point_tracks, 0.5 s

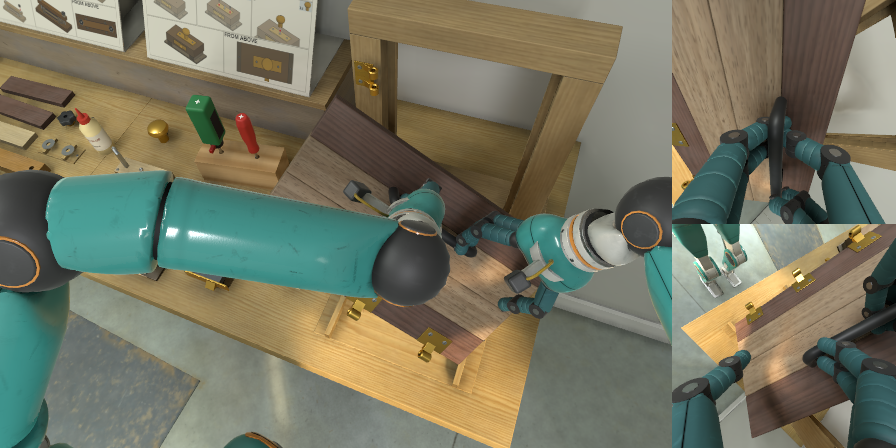R 196 63 630, -37 29 89, -53 -85 6, 73, tips 0 -46 146, 12 44 146, -12 45 146. L 101 -25 645, 17 -25 95, 57 -76 -30, 0, tips 0 -2 141, 12 0 144, -12 -3 146. Base. Camera 1714, -10 -51 -86
0: (559.9, 249.6, 0.524)
1: (507.9, 303.1, 0.628)
2: (468.0, 241.2, 0.633)
3: (0.000, -0.046, 0.146)
4: (0.012, 0.044, 0.146)
5: (-0.012, 0.045, 0.146)
10: (409.7, 227.9, 0.531)
11: (416.7, 198.3, 0.642)
12: (407.3, 210.0, 0.648)
13: (0.000, -0.002, 0.141)
14: (0.012, 0.000, 0.144)
15: (-0.012, -0.003, 0.146)
base: (0.000, 0.000, 0.000)

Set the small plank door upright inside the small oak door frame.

0: (556.6, 277.9, 0.542)
1: (490.7, 310.2, 0.652)
2: (467.2, 245.1, 0.645)
4: (0.012, 0.046, 0.147)
10: (422.8, 228.1, 0.527)
11: (429.1, 192.9, 0.635)
12: (416.9, 202.3, 0.642)
13: (0.000, -0.022, 0.126)
14: (0.012, 0.020, 0.132)
15: (-0.012, 0.019, 0.133)
